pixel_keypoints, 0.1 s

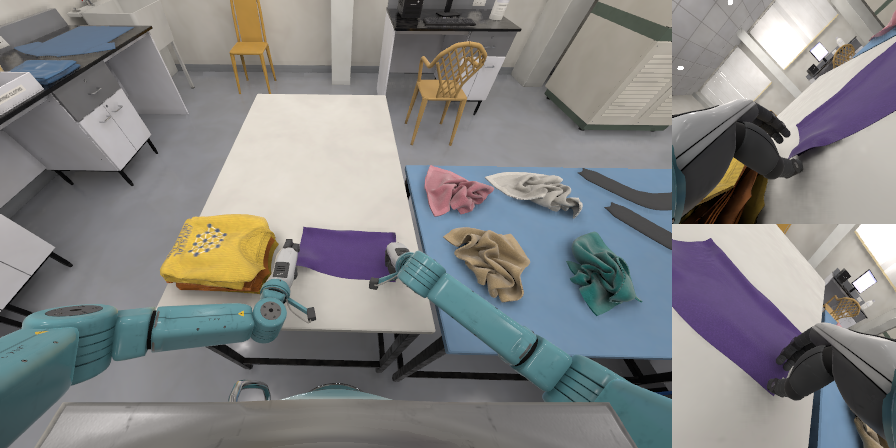R 152 129 694, 0 60 80, 4 -80 60, 26, tips 15 27 124, 21 68 126, 4 67 126. L -116 102 703, 2 6 100, -3 100 -6, 40, tips 15 -20 125, 21 -75 126, 4 -75 125. Base. Head 0 52. Camera 1447, 0 -62 -79

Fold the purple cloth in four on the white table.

R562534504554581500552555507t500500500i500500500m500500500 L449555509458563507459535507t500500500 B500500500 E500500
